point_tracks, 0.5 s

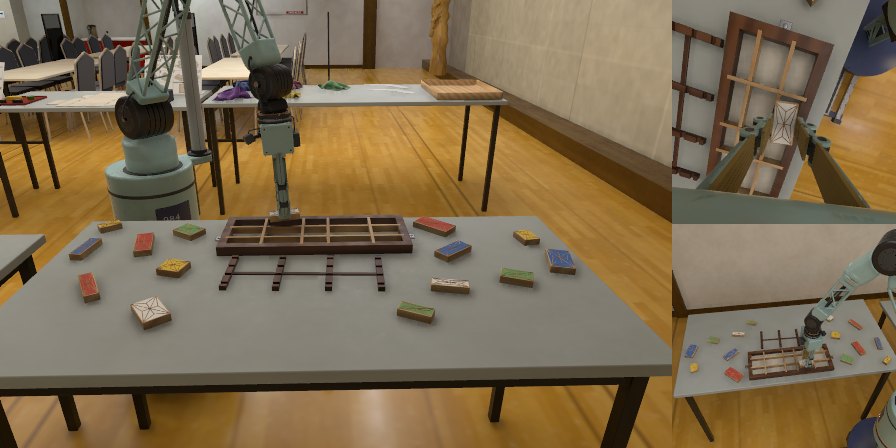R -148 -48 1363, 5 93 38, -17 -36 92, 43. Base. Camera 585, 0 -91 -41
0: (278.3, 164.4, 1.318)
1: (283.3, 209.6, 1.334)
2: (281.7, 202.2, 1.392)
base: (0.000, 0.000, 0.000)

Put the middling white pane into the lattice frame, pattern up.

0: (245.1, 166.8, 1.323)
1: (248.4, 211.5, 1.341)
2: (251.0, 205.3, 1.391)
